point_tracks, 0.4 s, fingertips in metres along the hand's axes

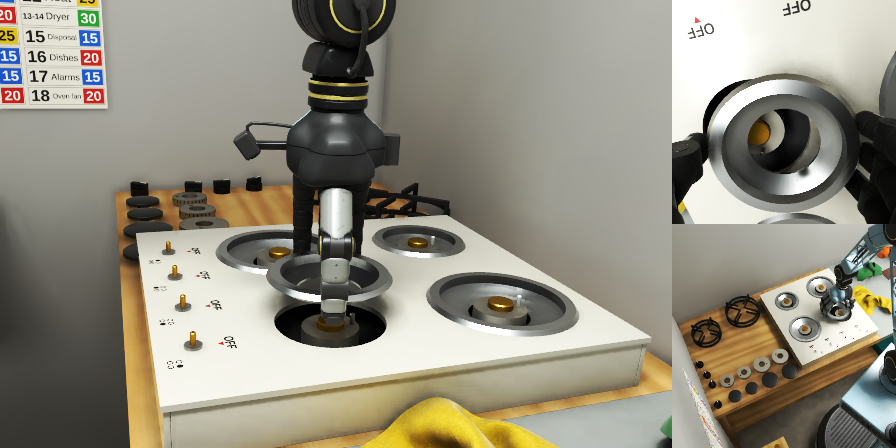R -6 50 708, -4 95 32, -5 -32 95, 130, tips 0 -78 177, 30 70 179, 0 76 178, -30 69 179. Camera 365, 4 -95 -30
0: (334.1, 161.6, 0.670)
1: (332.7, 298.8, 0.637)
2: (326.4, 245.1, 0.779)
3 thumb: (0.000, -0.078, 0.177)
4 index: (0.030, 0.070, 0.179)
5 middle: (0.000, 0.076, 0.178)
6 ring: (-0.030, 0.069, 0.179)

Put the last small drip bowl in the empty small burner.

0: (340.5, 170.3, 0.644)
1: (339.1, 310.2, 0.618)
2: (332.2, 258.3, 0.745)
3 thumb: (0.000, -0.067, 0.178)
4 index: (0.030, 0.066, 0.179)
5 middle: (0.000, 0.064, 0.180)
6 ring: (-0.030, 0.066, 0.179)
